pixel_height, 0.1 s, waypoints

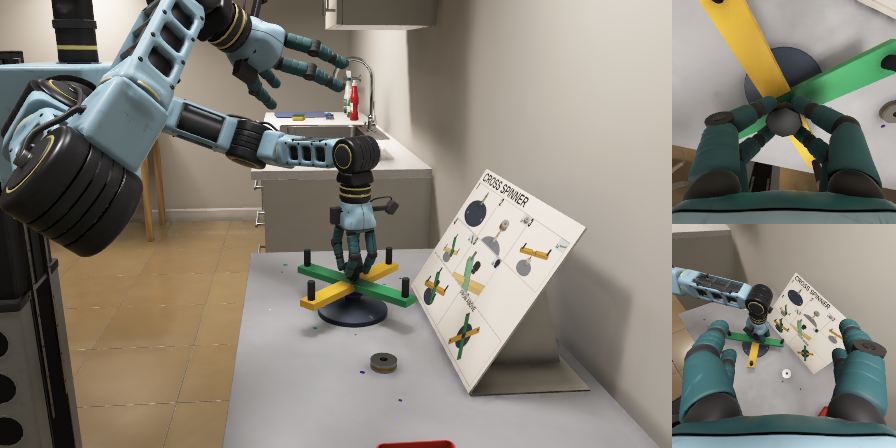R -48 47 882, 61 50 62, 78 -24 -58, 112, tips 19 -66 131, 19 66 131, -19 66 131, -19 -66 131. L 37 405 1065, -1 100 1, 38 1 -93, 14, tips 19 15 130, 19 -15 129, -19 -17 130, -19 17 130. Base. Camera 502, 0 29 96, 100 -1 0

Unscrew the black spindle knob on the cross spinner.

R302082455500500500500 L352265097500496500487t500487494i500521490m501526487r500476489 B500501500
